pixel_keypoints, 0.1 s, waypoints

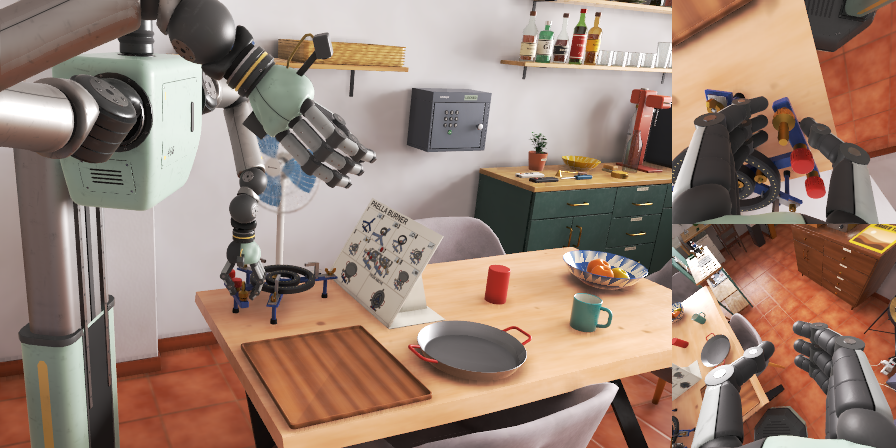R 21 -81 771, 76 62 20, -14 46 -87, 22, tips 0 -20 144, 23 19 147, 0 19 147, -23 19 147. L -255 182 1713, -5 95 30, -100 -6 2, 38, tips 0 29 145, 23 -27 146, 0 -27 147, -23 -26 146. Base. Camera 789, 6 -95 -29

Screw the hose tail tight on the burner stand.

R441306500518391503514412497t500500500i500500500m500500500r500500500 L407536500398598496416596503t500500500i500500500m500500500r500500500 B500500500
